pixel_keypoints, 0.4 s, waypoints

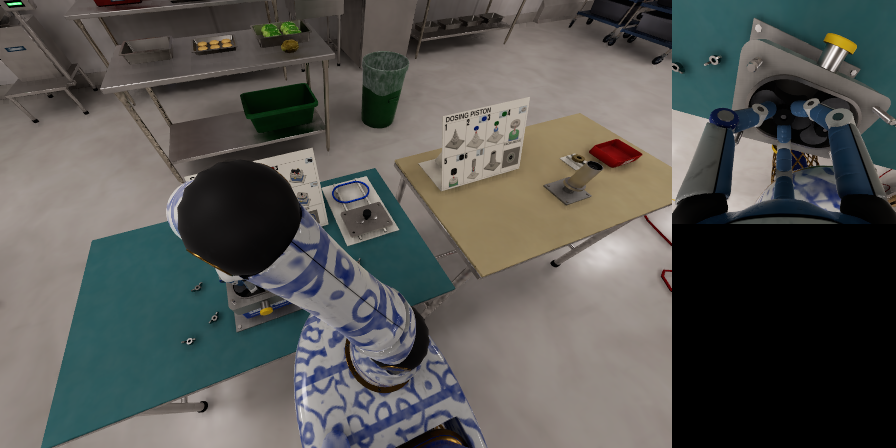R -248 159 693, 0 58 81, 98 -16 11, 21, tips 0 -19 146, 16 8 146, -16 9 146. Base. Head -20 54. Camera 809, 0 -58 -81

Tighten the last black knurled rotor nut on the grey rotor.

R397555498408579508415587489t500508497i490496495m508493496 B500500500
